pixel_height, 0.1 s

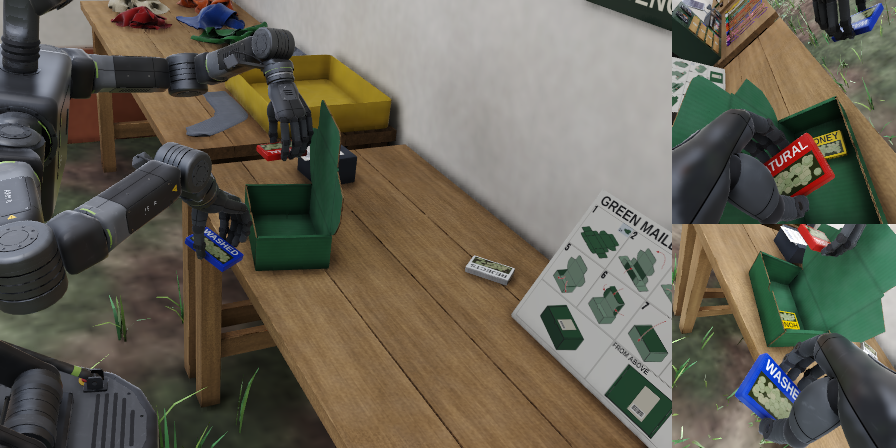R -160 711 1171, 1 100 0, 48 0 88, 53, tips 16 10 124, 21 78 125, 5 78 125, -12 72 121, -27 75 109. L -62 647 1476, -1 100 0, -45 0 89, 53, tips 16 -9 124, 21 -77 126, 4 -77 125, -12 -76 122, -27 -73 109. Base. Camera 851, 4 49 87, 100 -9 0

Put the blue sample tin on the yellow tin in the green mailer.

R213242140500500500485t500519498i499488499m500495499r500497499l500501500 L278175138500525499485t500481498i500510499m500506499r500503499l500500500 B500500500
